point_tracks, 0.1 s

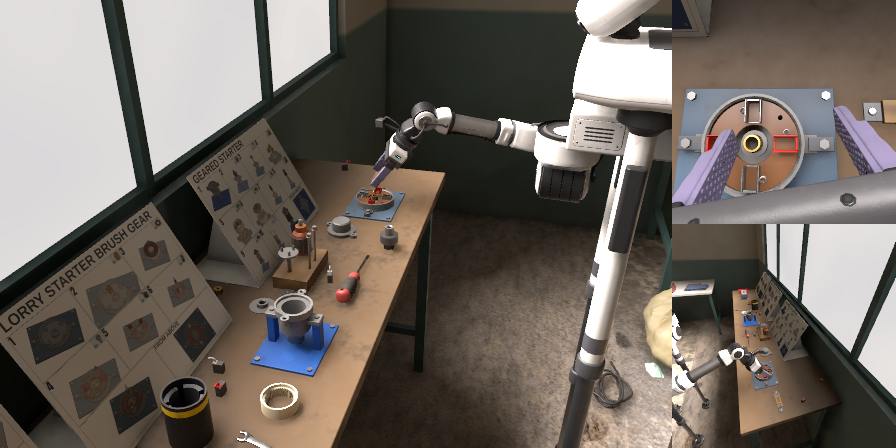R 119 -144 1791, -55 66 51, 11 -55 83, 83. Base. Camera 793, -3 -88 -47
0: (400.7, 143.4, 1.729)
1: (374.8, 182.3, 1.748)
2: (376.9, 165.2, 1.833)
base: (0.000, 0.000, 0.000)

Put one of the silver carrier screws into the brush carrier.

0: (395.2, 133.0, 1.771)
1: (379.1, 173.1, 1.803)
2: (374.5, 160.7, 1.859)
